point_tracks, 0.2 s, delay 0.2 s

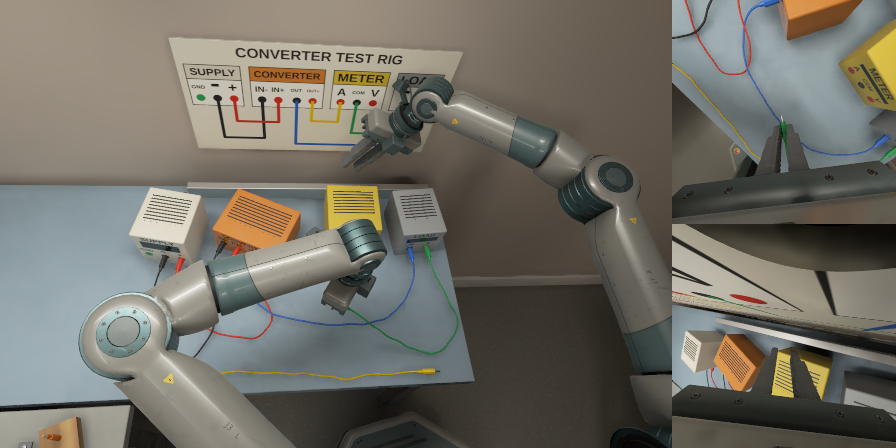R 39 -145 983, -57 36 74, 82 21 53, 23. L 12 167 866, -10 51 85, 48 -73 49, 10. Base. Camera 931, 10 -51 -85
0: (384.3, 136.3, 0.894)
1: (344.1, 159.7, 0.972)
2: (358.6, 165.0, 0.994)
10: (347.6, 279.7, 0.764)
11: (343.9, 296.1, 0.874)
12: (337.1, 308.0, 0.859)
base: (0.000, 0.000, 0.000)

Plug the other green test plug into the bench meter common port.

0: (384.2, 136.4, 0.895)
1: (344.0, 159.8, 0.972)
2: (358.5, 165.1, 0.995)
10: (358.5, 249.5, 0.746)
11: (353.2, 273.2, 0.853)
12: (346.1, 278.8, 0.844)
